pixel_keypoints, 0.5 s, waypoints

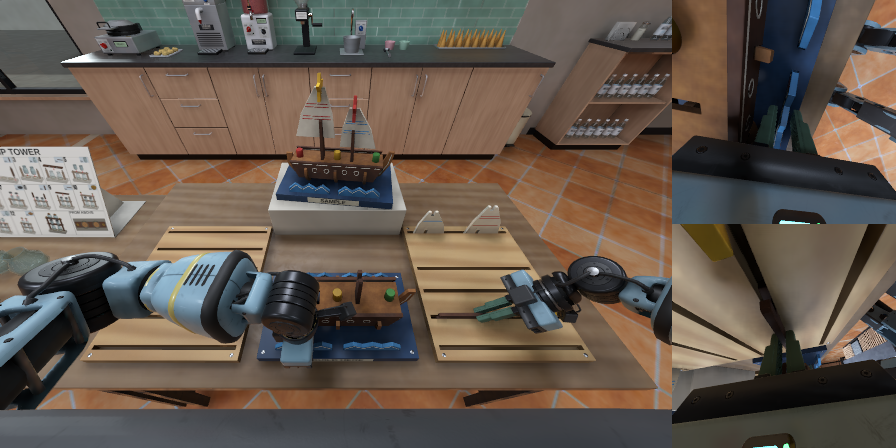R 337 208 530, -65 52 56, 0 73 -68, 7. L -64 253 480, -1 68 73, 0 73 -68, 20. Base. Head 0 47. Camera 546, 0 -68 -73

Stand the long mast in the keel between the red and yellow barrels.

R710599469646621469650635477 L461643469467689479468663471 B500500500
